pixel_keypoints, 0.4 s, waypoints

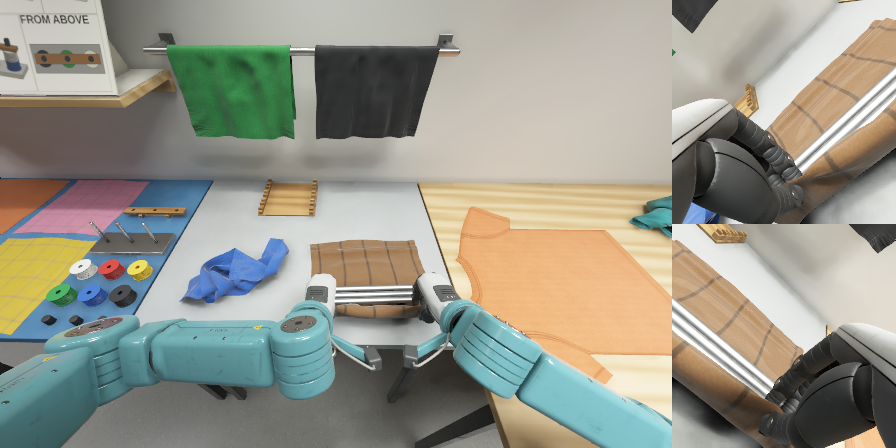R 166 165 513, 0 55 83, 1 -83 55, 5, tips 15 37 125, 21 57 126, 4 57 125. L -21 166 513, 0 56 83, -1 83 -56, 0, tips 14 -42 123, 21 -56 125, 4 -57 124. Base. Head 0 45. Camera 1290, 0 -71 -71

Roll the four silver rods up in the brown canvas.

R603590496582621513581607503t500500500i501500500m500500500 L486592496489624510489607506t501499500i500504499m500499500 B500500500 E500500
